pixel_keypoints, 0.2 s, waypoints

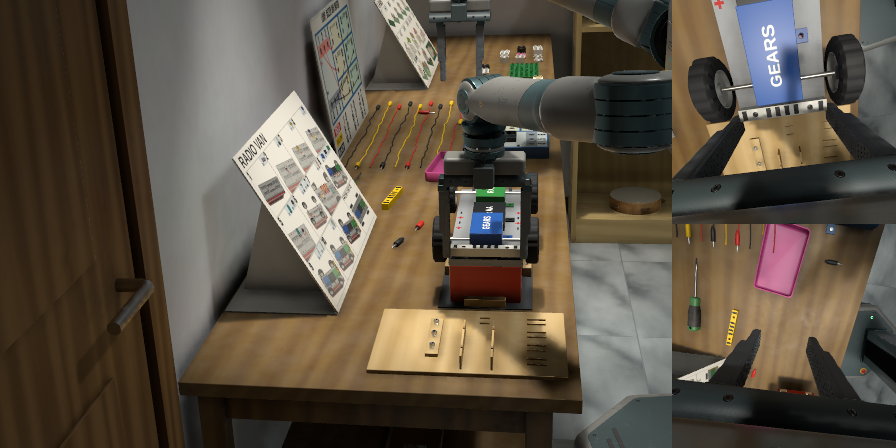R 272 -325 2167, 6 93 36, 98 1 -19, 65. L 249 43 1662, 6 93 36, 98 1 -19, 115. Base. Camera 760, -6 -93 -36

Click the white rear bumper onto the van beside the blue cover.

R622194500604277500643276500 L647440502685543502610540501 B500500500
